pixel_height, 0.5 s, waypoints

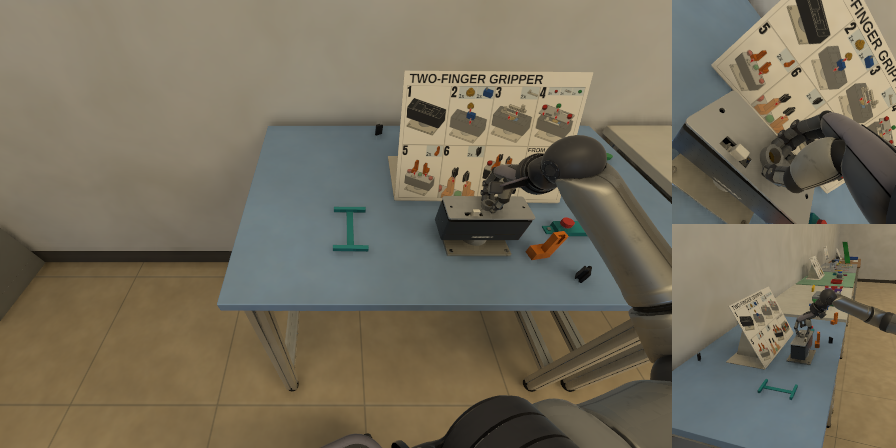R 316 426 430, 0 100 0, 4 0 100, 18, tips 12 24 104, 20 56 105, 6 54 105, -9 37 47. Base. Head -20 49. Camera 539, 0 75 66, 100 0 0

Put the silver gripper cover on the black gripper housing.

R489203110501498501485t502515495i498490497m500494498r500500500
